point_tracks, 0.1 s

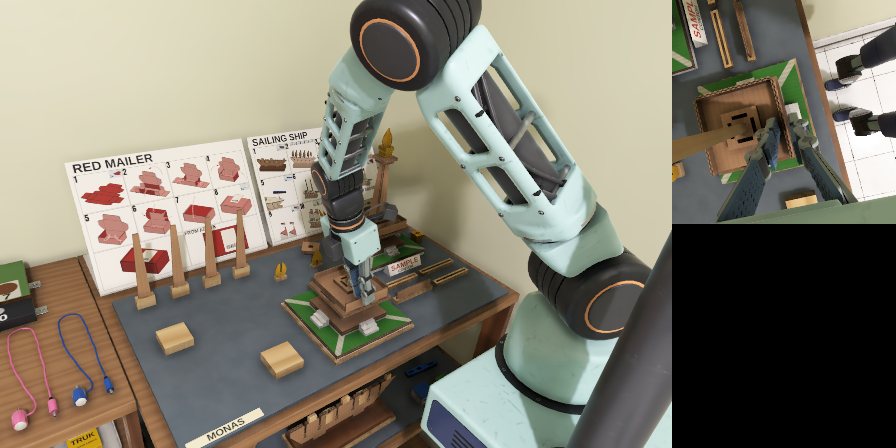R 54 134 916, 19 76 62, 58 42 -70, 16. Base. Camera 674, 8 -87 -48
0: (352.1, 246.0, 0.842)
1: (356.4, 285.5, 0.928)
2: (367.7, 295.0, 0.903)
base: (0.000, 0.000, 0.000)

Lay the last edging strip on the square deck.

0: (353.4, 236.9, 0.832)
1: (357.5, 277.7, 0.919)
2: (368.9, 287.0, 0.894)
